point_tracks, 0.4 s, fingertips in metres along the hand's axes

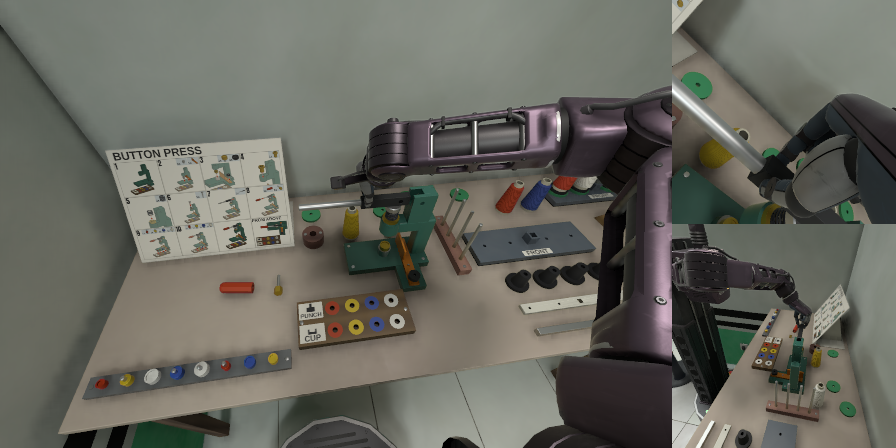R 64 -52 557, 8 65 75, -14 -74 66, 3, tips 13 28 104, 13 50 105, 6 38 53, -9 36 47, -18 35 42. Base. Camera 601, 0 -67 -75
0: (366.4, 147.7, 0.467)
1: (367.0, 201.6, 0.549)
2: (364.6, 193.9, 0.565)
3 thumb: (0.013, 0.028, 0.104)
4 index: (0.013, 0.050, 0.105)
5 middle: (0.006, 0.038, 0.053)
6 ring: (-0.009, 0.036, 0.047)
7 little: (-0.018, 0.035, 0.042)
base: (0.000, 0.000, 0.000)

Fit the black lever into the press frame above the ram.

0: (372.2, 147.8, 0.468)
1: (371.2, 201.1, 0.552)
2: (369.0, 194.5, 0.565)
3 thumb: (0.016, 0.051, 0.094)
4 index: (0.018, 0.027, 0.094)
5 middle: (0.005, 0.037, 0.053)
6 ring: (-0.008, 0.036, 0.047)
